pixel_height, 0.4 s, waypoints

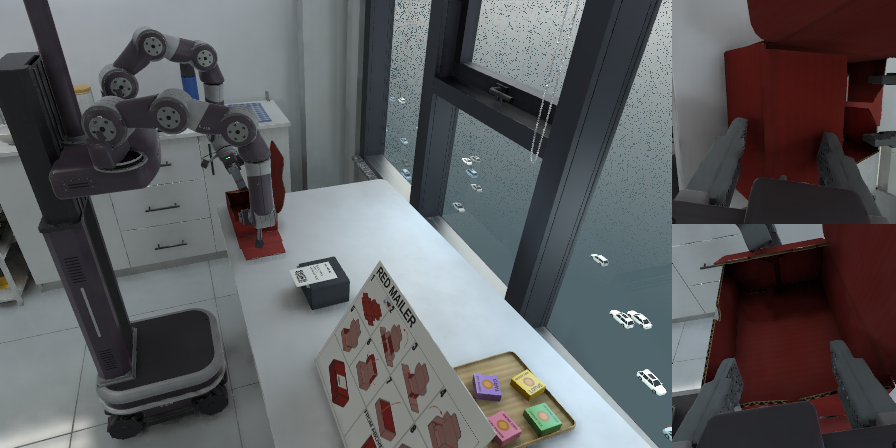R -266 769 1291, -29 46 84, 94 -2 34, 75. L -334 758 1462, 44 74 -51, 9 -60 -79, 60. Base. Camera 838, 0 53 85, 100 -1 0

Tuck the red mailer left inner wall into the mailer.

R253215063500500500501 L244192062556478500497 B500500500
